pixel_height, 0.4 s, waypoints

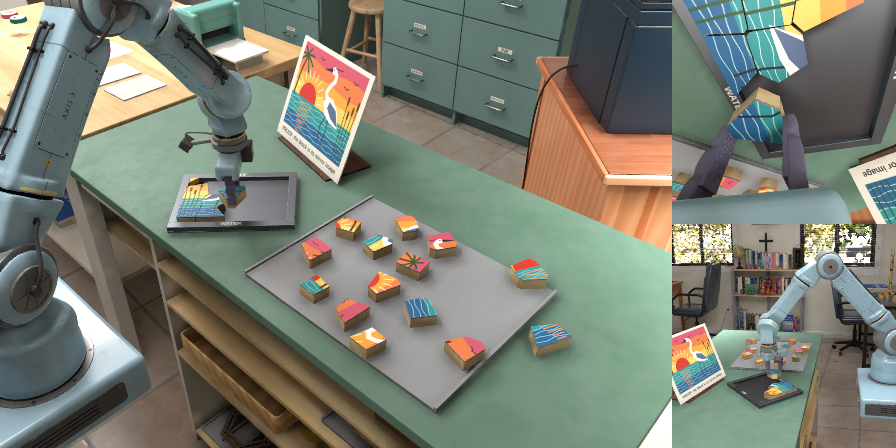R -211 682 1076, 0 100 0, -2 0 100, 48. Base. Camera 754, 0 59 81, 100 1 0

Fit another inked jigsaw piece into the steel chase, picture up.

R234186065500499500492 B500500500
